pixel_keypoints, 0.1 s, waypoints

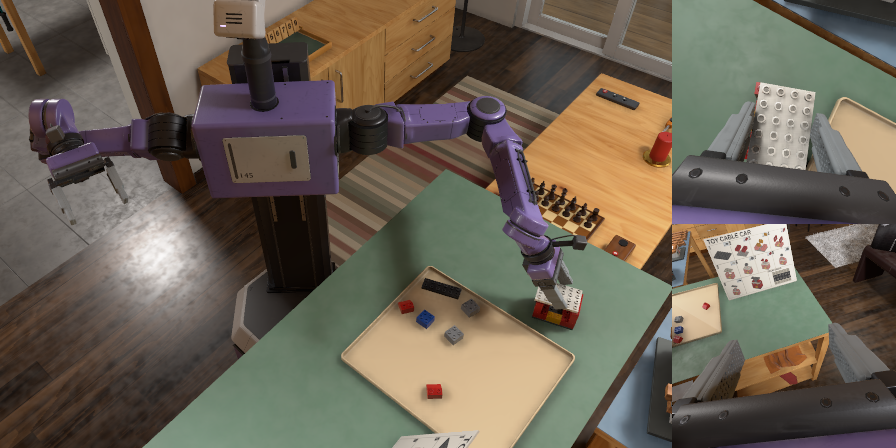R -468 -34 1183, 50 85 -15, -82 41 -41, 94. L 518 155 1379, 55 71 44, -41 69 -60, 63. Camera 2033, -5 -67 -74

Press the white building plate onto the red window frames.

R236396500 L706546507723616509729584503
